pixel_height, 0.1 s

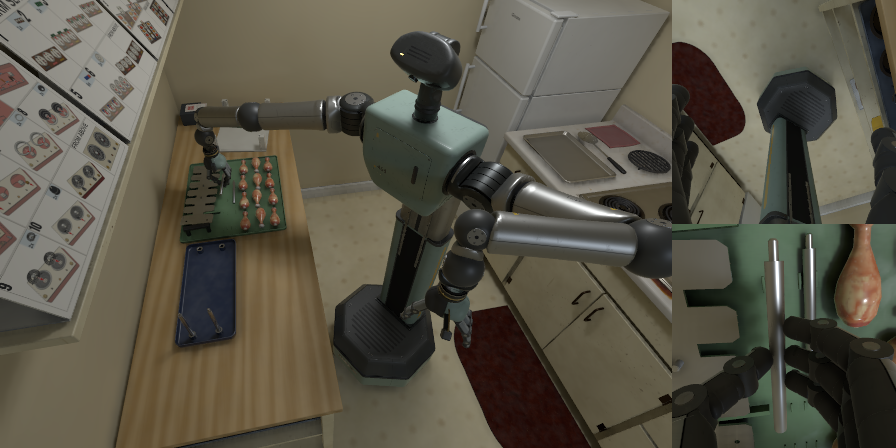R -487 1026 1190, 8 100 1, 98 -8 18, 7, tips 0 -17 144, 23 8 146, 0 7 146, -23 6 146. L 249 774 389, 1 100 0, -94 1 33, 126, tips 0 76 145, 23 -74 147, 0 -74 147, -23 -74 147. Base. Camera 1106, 1 74 68, 100 -1 0

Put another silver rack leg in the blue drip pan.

R222180083500500500493t500508497i500496498m500495498r500495498 L435323332 B500500500
